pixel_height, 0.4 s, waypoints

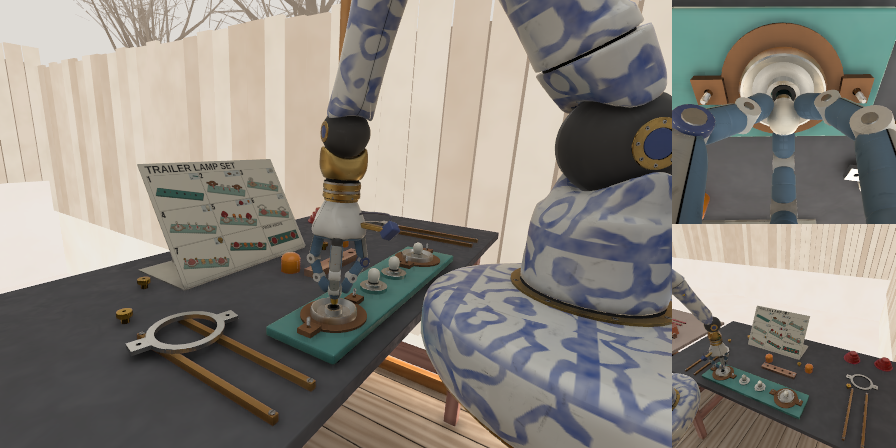R 8 244 562, -3 100 0, -90 -2 -44, 19, tips 0 -17 146, 15 9 146, -16 9 146. Base. Camera 319, 1 23 97, 100 -3 0

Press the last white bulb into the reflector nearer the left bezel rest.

R333290067499500500485t500510496i488493493m513492493
